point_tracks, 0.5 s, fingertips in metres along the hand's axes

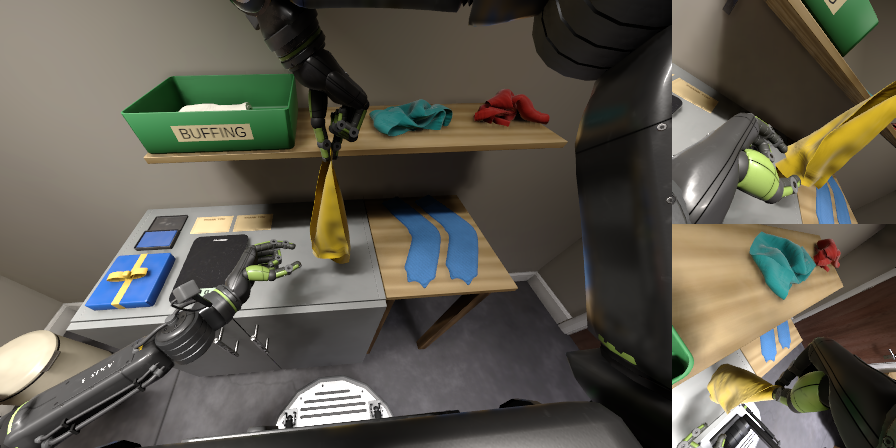R -6 -121 377, -8 82 57, 90 -19 40, 0, tips 14 38 125, 17 51 125, 6 45 63, -10 43 56, -22 42 51. L -96 69 486, 93 -15 34, 34 71 -62, 20, tips 15 -22 125, 15 -72 125, 6 -43 75, -10 -40 66, -21 -39 60. Base. Camera 1380, 0 -67 -74
0: (337.4, 64.1, 0.308)
1: (325.8, 151.6, 0.373)
2: (336.5, 150.8, 0.381)
3 thumb: (0.014, 0.038, 0.125)
4 index: (0.017, 0.051, 0.125)
5 middle: (0.006, 0.045, 0.063)
6 ring: (-0.010, 0.043, 0.056)
7 little: (-0.022, 0.042, 0.051)
10: (230.9, 266.7, 0.445)
11: (293.0, 262.3, 0.474)
12: (289.0, 247.6, 0.499)
13 thumb: (0.015, -0.022, 0.125)
14 index: (0.015, -0.072, 0.125)
15 middle: (0.006, -0.043, 0.075)
16 ring: (-0.010, -0.040, 0.066)
17 little: (-0.021, -0.039, 0.060)
base: (0.000, 0.000, 0.000)

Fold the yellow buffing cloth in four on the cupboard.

0: (337.2, 64.3, 0.309)
1: (325.6, 151.6, 0.374)
2: (336.4, 150.9, 0.381)
3 thumb: (0.016, 0.054, 0.120)
4 index: (0.019, 0.038, 0.121)
6 ring: (-0.010, 0.044, 0.056)
7 little: (-0.021, 0.041, 0.051)
10: (249.2, 283.1, 0.430)
11: (308.7, 262.8, 0.475)
12: (299.3, 249.9, 0.496)
14 index: (0.015, -0.071, 0.125)
17 little: (-0.021, -0.039, 0.059)
